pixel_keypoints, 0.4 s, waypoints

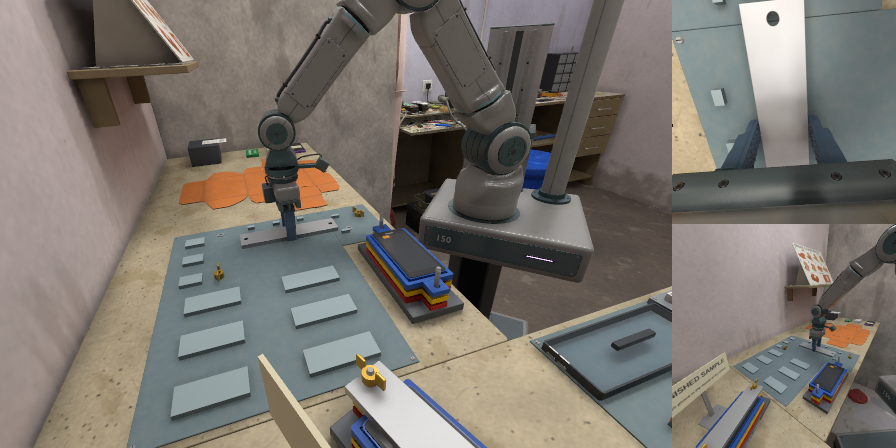R -107 11 744, 4 88 47, 31 44 -85, 50. Base. Camera 371, -4 -88 -47

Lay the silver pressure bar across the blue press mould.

R462394414463472408474484434 B500500500
